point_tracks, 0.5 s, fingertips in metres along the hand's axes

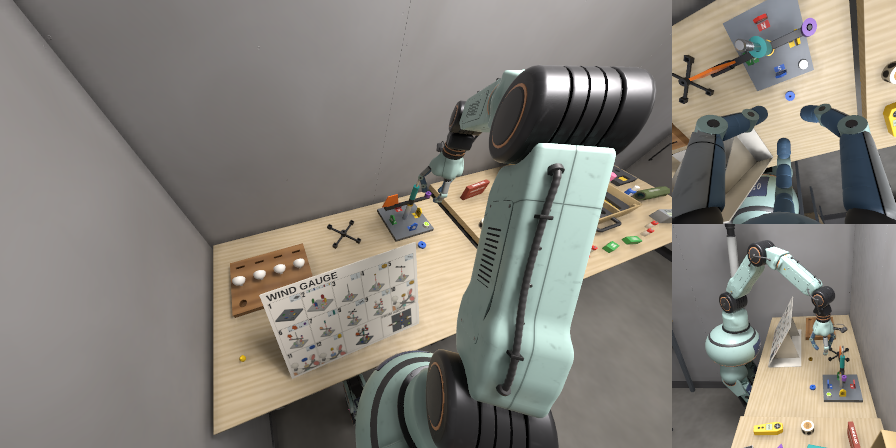R 331 -106 754, 0 62 78, 85 41 -33, 44, tips 0 -30 147, 26 15 147, -26 15 147. Base. Camera 771, 0 -62 -78
0: (447.3, 161.5, 0.660)
1: (424.0, 188.0, 0.764)
2: (442.9, 195.0, 0.743)
3 thumb: (0.000, -0.030, 0.147)
4 index: (0.026, 0.015, 0.147)
5 middle: (-0.026, 0.015, 0.147)
base: (0.000, 0.000, 0.000)

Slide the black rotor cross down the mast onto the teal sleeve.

0: (440.1, 204.5, 0.734)
1: (419.2, 225.1, 0.833)
2: (437.1, 228.6, 0.823)
4 index: (0.027, 0.015, 0.146)
5 middle: (-0.027, 0.015, 0.147)
